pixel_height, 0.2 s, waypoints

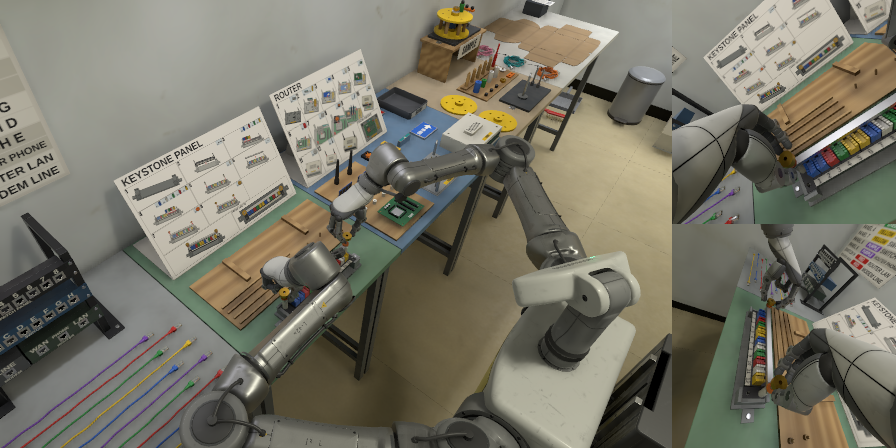R 68 885 847, 0 100 0, -92 0 -40, 16, tips 16 32 134, 27 65 135, 7 63 135, -11 46 61. L -85 900 663, 0 100 0, 77 0 -63, 29, tips 15 -28 134, 26 -73 135, 7 -73 135, -11 -43 71. Base. Camera 995, 3 71 71, 100 -5 0

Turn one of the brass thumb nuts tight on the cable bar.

R345234108497501501486t503520494i497489497m500492496r500499500 L283291095500500500501t500500500i500500500m500500500r500500500 B500500500
